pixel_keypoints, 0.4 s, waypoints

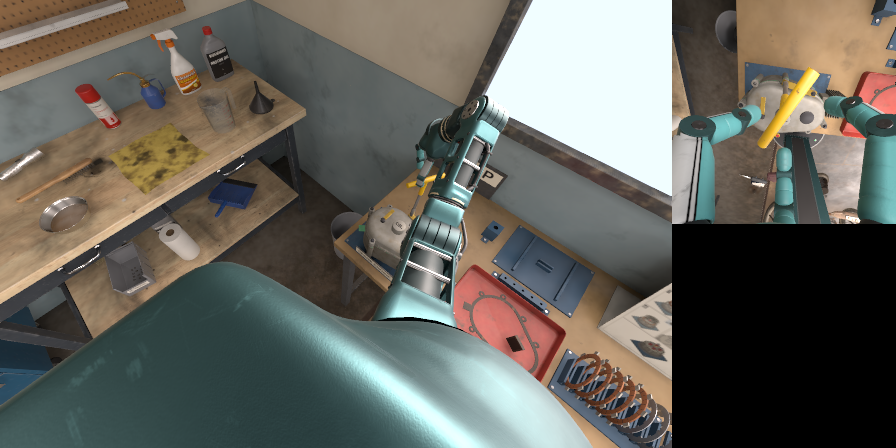R 252 -137 751, 0 51 86, 39 79 -47, 69, tips 0 -36 153, 48 28 152, -32 19 152. Base. Camera 889, 0 -52 -86

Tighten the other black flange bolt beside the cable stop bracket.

R607377495586413492598442500t500509500i484491500m499501500 B500500500
